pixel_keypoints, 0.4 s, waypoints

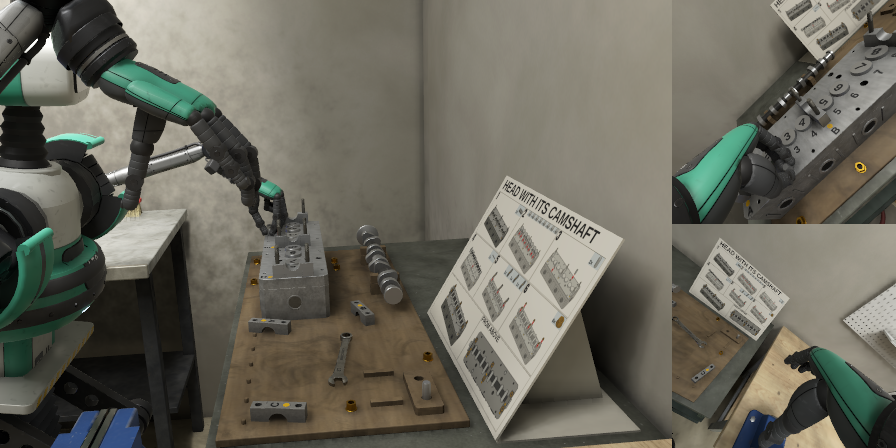R -146 -29 629, 5 97 26, 100 -7 5, 96, tips 15 -12 123, 21 106 124, 4 106 125, -13 107 122, -28 104 102. L -152 12 1454, 10 96 25, -99 7 13, 3, tips 15 -35 124, 24 -53 126, 6 -54 126, -10 -43 56, -22 -42 51. Base. Camera 1341, -5 -97 -26

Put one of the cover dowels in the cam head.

R342270501297458502413449500t500500500 L427422495428500495440499495t500504500i500496500m500496500r500501500l500500500 B500500500
